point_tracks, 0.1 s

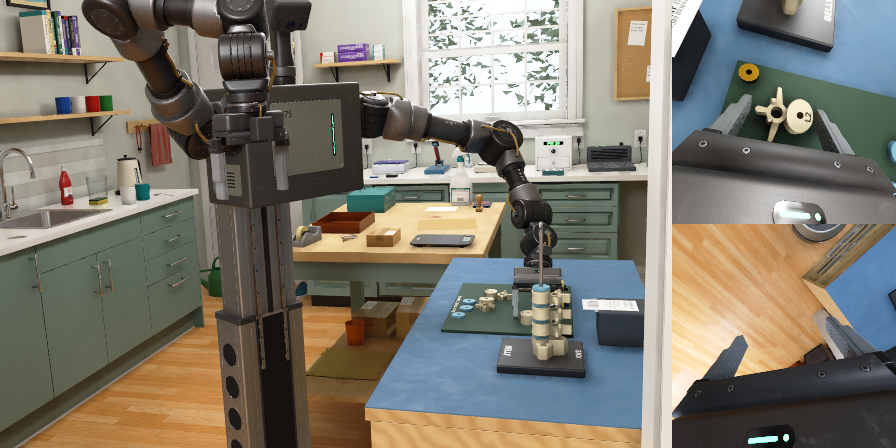R -135 -60 1186, 5 98 18, 74 -16 65, 110. L 478 217 1730, -17 82 -54, -96 0 29, 86. Base. Camera 577, -5 -98 -18
0: (246.9, 112.1, 1.165)
1: (218.7, 191.5, 1.144)
2: (283.7, 181.5, 1.229)
10: (536.8, 270.6, 1.795)
11: (512.9, 313.1, 1.746)
12: (559.2, 314.9, 1.715)
base: (0.000, 0.000, 0.000)

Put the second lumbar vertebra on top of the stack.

0: (246.9, 112.0, 1.165)
1: (218.7, 191.4, 1.144)
2: (283.7, 181.4, 1.229)
10: (536.8, 270.7, 1.795)
11: (521.5, 313.5, 1.740)
12: (550.5, 314.6, 1.721)
